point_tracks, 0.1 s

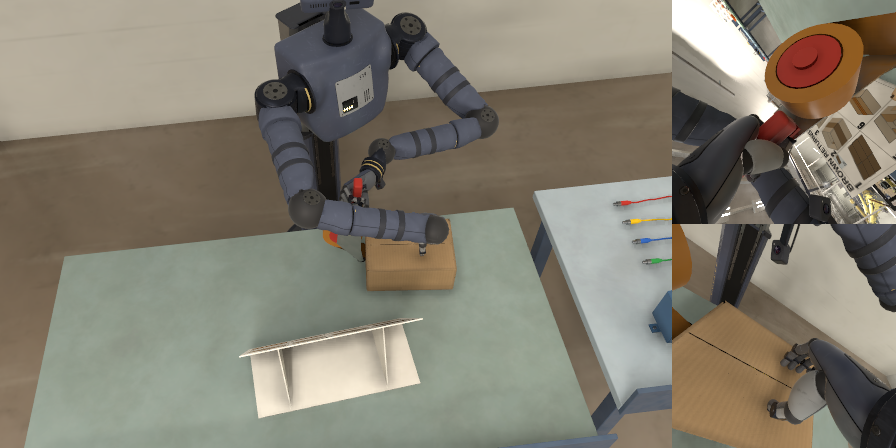R 239 49 1697, 5 61 79, 7 -79 61, 56, tips 15 12 124, 21 82 125, 4 85 125, -12 86 122, -28 88 109. L 65 -7 1537, 21 79 -57, 97 -24 3, 0, tips 41 -74 92, 19 -35 76, 5 -33 74, -11 -30 74, -20 -30 77. Base. Camera 2273, -4 -62 -79
0: (423.8, 214.0, 1.603)
1: (421.0, 252.0, 1.674)
2: (420.6, 229.8, 1.721)
3: (0.015, 0.012, 0.124)
4: (0.021, 0.082, 0.125)
5: (0.004, 0.085, 0.125)
6: (-0.012, 0.086, 0.122)
7: (-0.028, 0.088, 0.109)
10: (349.9, 184.5, 1.605)
11: (364.5, 219.4, 1.537)
12: (356.8, 221.3, 1.536)
13: (0.041, -0.074, 0.092)
14: (0.019, -0.035, 0.076)
15: (0.005, -0.033, 0.074)
16: (-0.011, -0.030, 0.074)
17: (-0.020, -0.030, 0.077)
base: (0.000, 0.000, 0.000)

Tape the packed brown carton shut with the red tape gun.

0: (423.6, 216.4, 1.608)
1: (420.7, 254.5, 1.679)
2: (420.3, 231.0, 1.727)
3: (0.015, 0.010, 0.124)
4: (0.021, 0.085, 0.125)
5: (0.004, 0.084, 0.125)
6: (-0.012, 0.087, 0.122)
10: (351.4, 180.6, 1.591)
11: (366.0, 215.7, 1.522)
12: (358.2, 217.8, 1.522)
13: (0.037, -0.087, 0.078)
14: (0.020, -0.035, 0.073)
15: (0.005, -0.034, 0.071)
16: (-0.011, -0.032, 0.070)
17: (-0.017, -0.029, 0.069)
